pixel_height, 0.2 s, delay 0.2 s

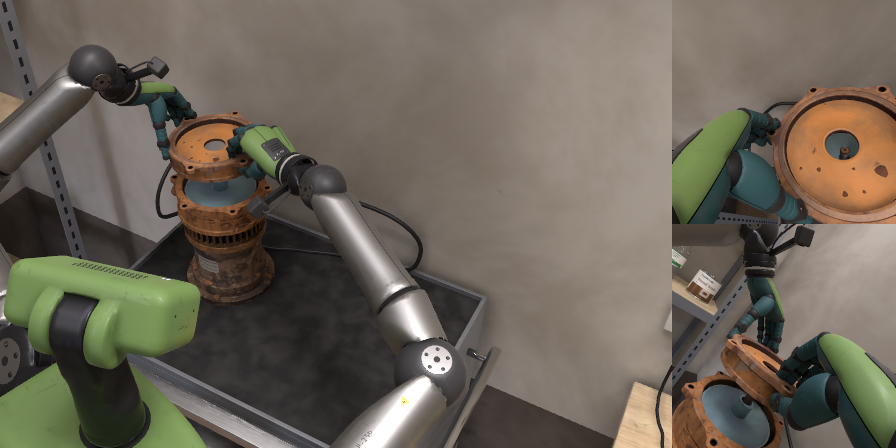R -161 789 1054, -45 71 54, -46 -70 55, 16, tips 15 35 123, 20 64 126, 4 66 126, -12 67 121, -27 61 109. L -281 792 1137, 30 95 -11, -25 -3 -97, 93, tips 15 7 124, 22 -106 124, 2 -95 127, -12 -100 122, -28 -99 105. Camera 1124, 0 66 75, 100 -1 0

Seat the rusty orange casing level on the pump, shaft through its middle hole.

R242169322502501502485t504534483i500476490m501487494r500496499l500500500 L179142319501500500485t498466502i492529504m508507499r500500500l500499500
